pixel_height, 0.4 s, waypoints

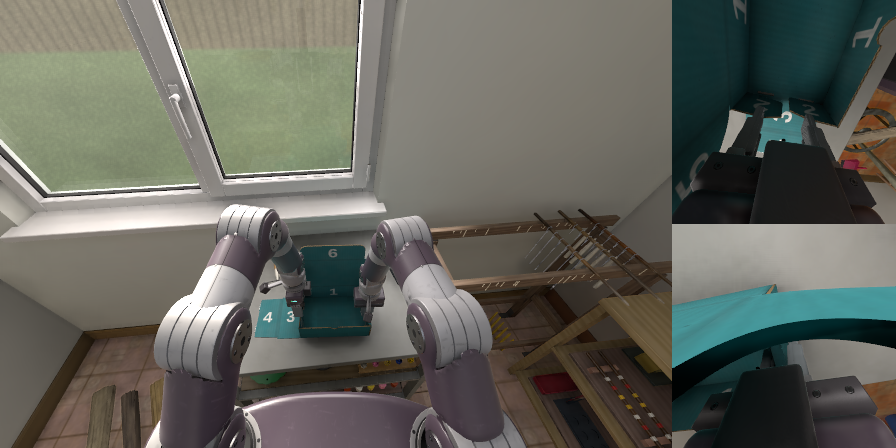R 105 828 427, 0 100 0, 100 0 3, 13. L -122 771 422, 0 100 1, 3 1 -100, 55. Base. Camera 853, 0 69 72, 100 0 0

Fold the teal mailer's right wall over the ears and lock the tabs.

R365310025499500500536 L298305074499500501501 B500500500
